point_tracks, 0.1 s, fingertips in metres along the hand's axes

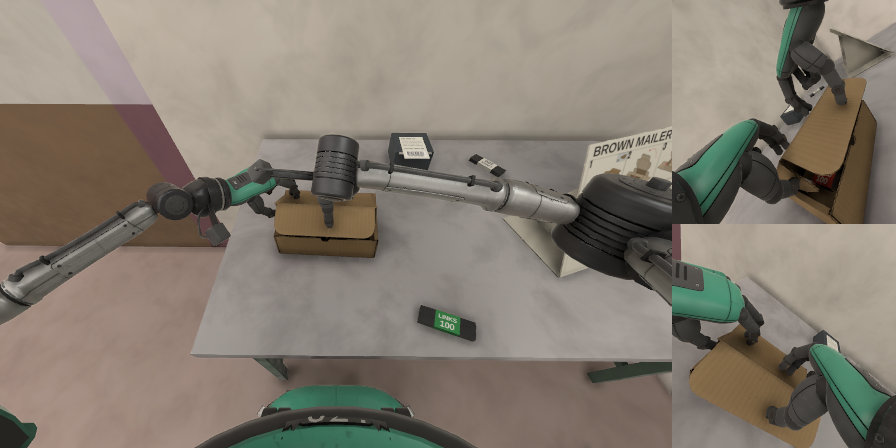R -11 -32 517, 0 60 80, 6 -80 60, 56, tips 15 11 125, 24 82 125, 6 82 125, -10 40 66, -22 39 60. L -116 -48 562, 36 30 88, -66 75 1, 42, tips 15 -18 124, 24 -75 125, 6 -75 126, -10 -40 66, -22 -39 59. Base. Head 0 46. Camera 1320, 0 -62 -78
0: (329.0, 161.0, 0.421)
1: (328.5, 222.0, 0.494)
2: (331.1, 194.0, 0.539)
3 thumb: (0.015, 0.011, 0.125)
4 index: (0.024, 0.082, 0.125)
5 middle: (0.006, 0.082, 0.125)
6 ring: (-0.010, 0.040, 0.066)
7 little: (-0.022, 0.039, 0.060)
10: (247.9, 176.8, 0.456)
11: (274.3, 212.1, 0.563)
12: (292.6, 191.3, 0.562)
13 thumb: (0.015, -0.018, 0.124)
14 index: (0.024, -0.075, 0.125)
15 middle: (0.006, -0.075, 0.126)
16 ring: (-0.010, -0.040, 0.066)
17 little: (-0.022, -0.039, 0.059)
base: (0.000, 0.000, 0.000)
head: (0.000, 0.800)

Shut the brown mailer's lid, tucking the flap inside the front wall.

0: (329.0, 165.4, 0.418)
1: (329.1, 222.6, 0.499)
2: (331.5, 194.5, 0.538)
3 thumb: (0.015, 0.013, 0.125)
4 index: (0.024, 0.079, 0.125)
5 middle: (0.006, 0.079, 0.125)
7 little: (-0.021, 0.039, 0.060)
10: (243.7, 172.8, 0.452)
11: (273.4, 206.4, 0.558)
12: (287.2, 190.8, 0.558)
13 thumb: (0.017, -0.020, 0.125)
14 index: (0.024, -0.073, 0.125)
15 middle: (0.006, -0.072, 0.126)
17 little: (-0.021, -0.039, 0.059)
